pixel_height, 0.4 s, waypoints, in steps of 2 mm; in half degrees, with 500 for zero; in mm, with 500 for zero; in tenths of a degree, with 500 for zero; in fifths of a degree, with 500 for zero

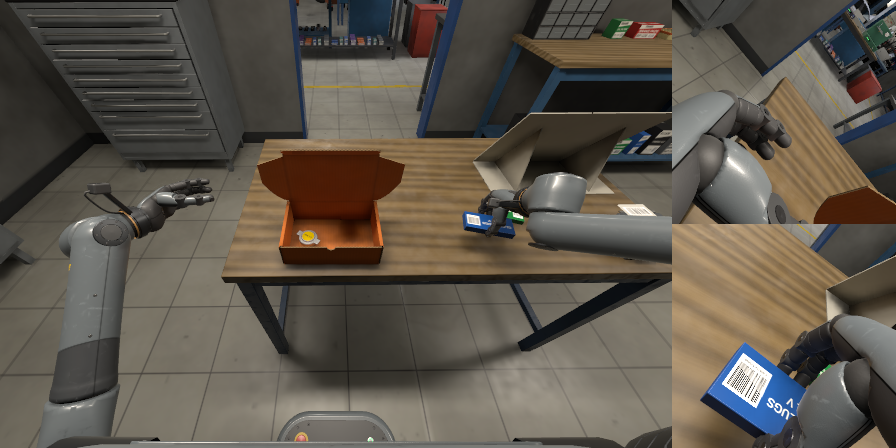R 401 503 447, 0 100 1, 21 0 98, 51, tips 17 14 124, 27 81 125, 6 81 125, -16 81 121. L -308 401 453, 88 15 44, 47 -30 -83, 72, tips 16 -3 124, 28 -91 125, 6 -91 125, -17 -91 121. Base. Head 0 49. Camera 1391, 0 75 66, 100 0 0

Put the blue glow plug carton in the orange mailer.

R471213464496490499485t501515498i499492499m500493499r500499500 L204191495500500500501t500499500i500500500m500499500r500500500 B500500500 E503500
